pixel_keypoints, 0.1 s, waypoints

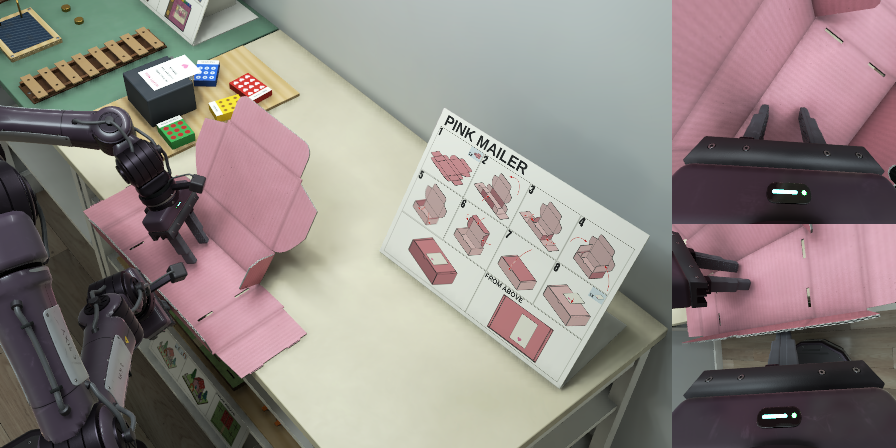R -300 144 1573, 14 16 98, 58 78 -22, 0. L -263 44 1715, 38 72 58, -32 69 -65, 43. Base. Camera 2090, 0 -69 -73

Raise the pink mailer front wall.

R305641490321640492328658491 L328471504351560503366522505 B499501500
